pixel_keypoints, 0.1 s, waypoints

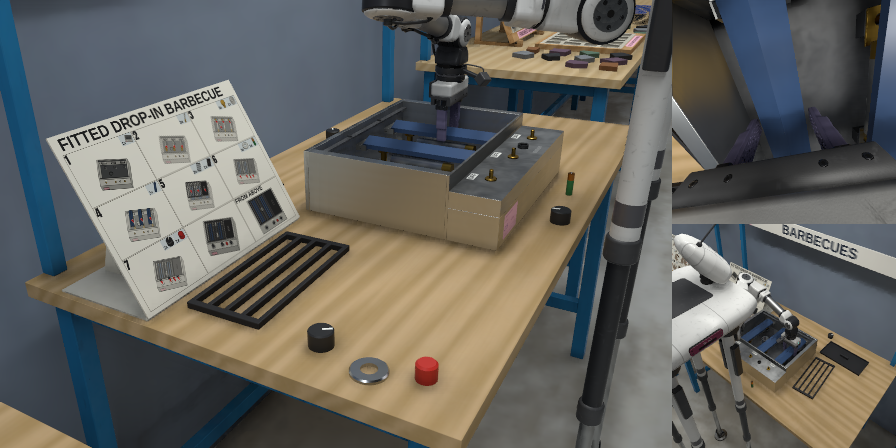R 259 -215 1537, 2 91 42, -50 37 -78, 66. Base. Camera 543, -2 -91 -42

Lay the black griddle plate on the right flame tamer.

R614279497617348498603363498 B500500500
